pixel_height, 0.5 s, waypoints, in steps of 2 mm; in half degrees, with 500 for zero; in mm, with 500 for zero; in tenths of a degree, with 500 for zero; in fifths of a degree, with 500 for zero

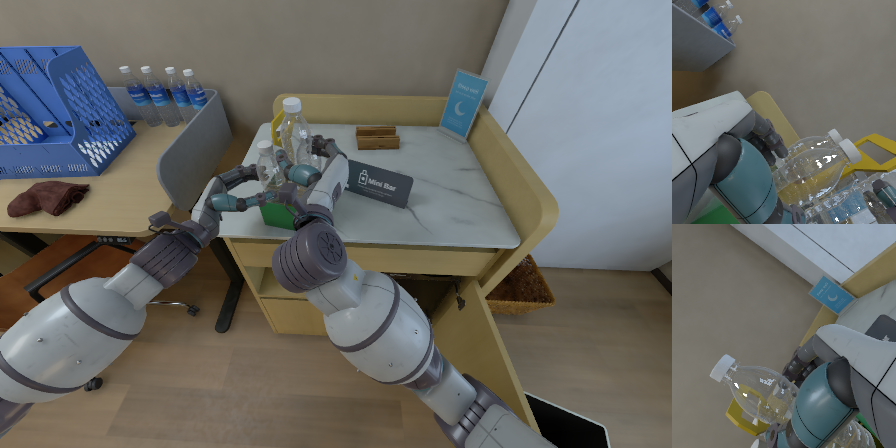R -73 285 450, -59 0 81, 81 0 59, 47, tips 21 22 153, 29 89 154, 6 88 154. L -171 384 464, 91 -1 41, 41 1 -91, 66, tips 22 -14 153, 30 -101 154, 6 -101 155. Base. Head 3 49. Camera 1402, 0 75 66, 100 0 0

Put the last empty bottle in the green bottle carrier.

R298163539499500500485t502518497i501488497m500495498 L243190509500500500501t500500500i500500500m500500500 B500500500
